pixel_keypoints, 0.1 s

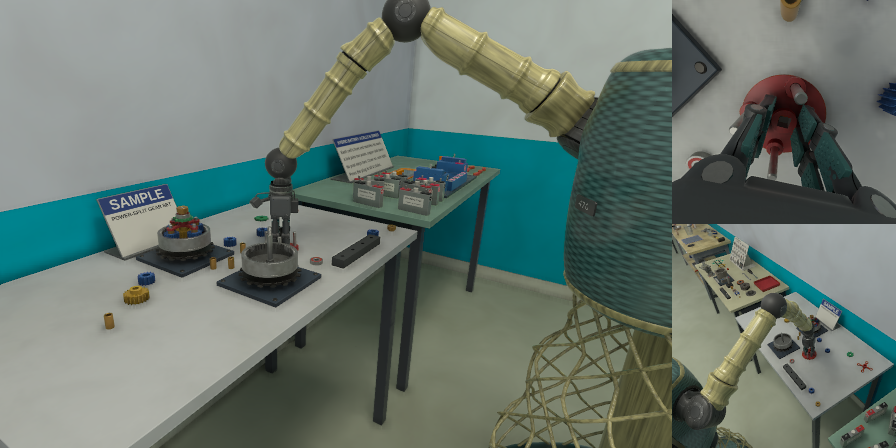R -161 53 1238, -5 94 33, -7 -33 94, 31. Base. Camera 483, 3 -94 -33

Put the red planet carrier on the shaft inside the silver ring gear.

R444466500444527512445524488 B500500500
